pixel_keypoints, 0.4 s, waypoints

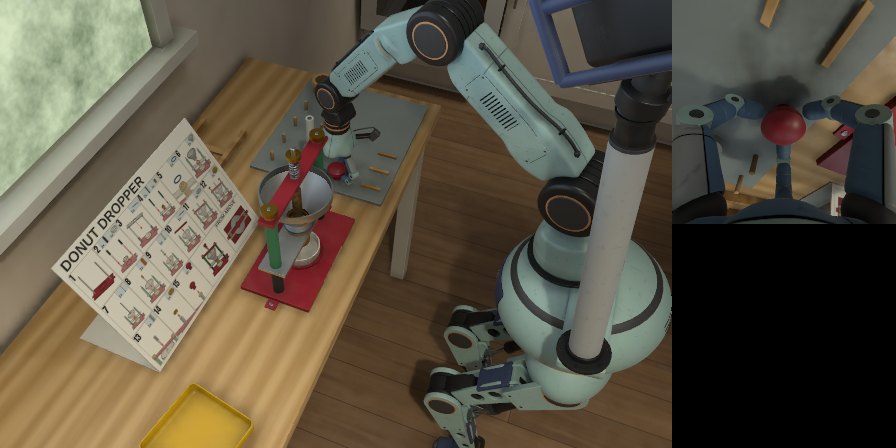R 1 -124 1546, -1 65 76, -37 71 -60, 47, tips 0 -33 133, 27 15 133, -27 15 133. Base. Camera 1120, 0 -64 -77

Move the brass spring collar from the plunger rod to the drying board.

R500369499505408501493438498t500498502i504503503m496503503 B500500500
